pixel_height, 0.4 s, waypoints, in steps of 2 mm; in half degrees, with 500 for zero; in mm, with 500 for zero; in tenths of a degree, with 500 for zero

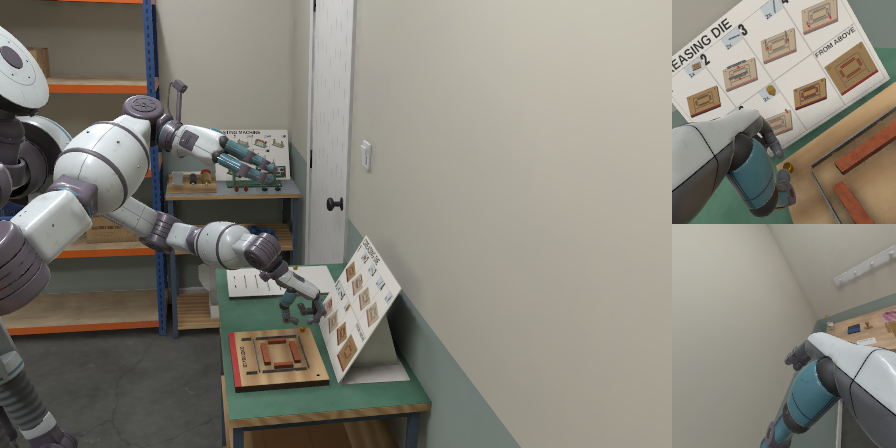R -148 293 1325, 84 43 32, 37 -2 -93, 119, tips 21 -14 152, 30 130 154, 6 130 155. L -68 868 1781, 0 100 0, -99 0 -14, 10, tips 24 -37 133, 26 -79 135, 9 -54 92. Base. Camera 1729, 1 30 95, 100 -3 0

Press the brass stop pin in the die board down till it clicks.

R257164718t500500500 L302324429500500500493t500497500i501508500m500500500 B500500500
